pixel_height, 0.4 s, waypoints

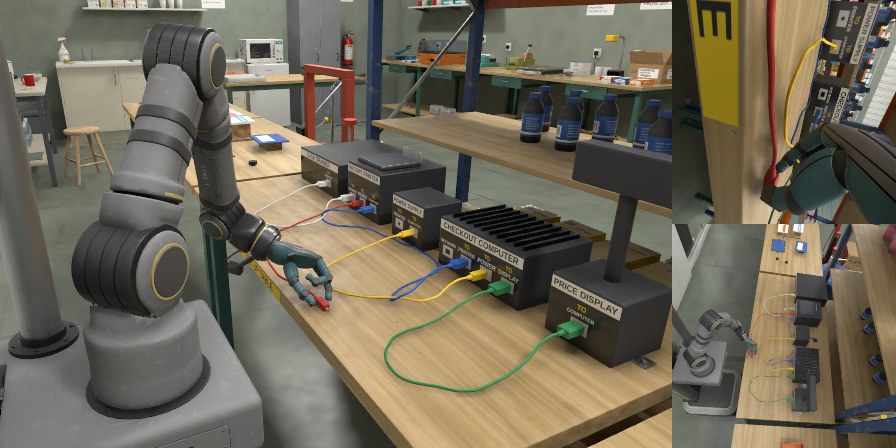R -29 431 797, 42 61 -67, 86 -4 51, 10, tips 13 24 105, 13 56 105, 6 37 62. Base. Camera 444, 0 35 94, 100 0 0

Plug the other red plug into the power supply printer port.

R318298010500500500491t500506500i500493500m500500500 B500500500
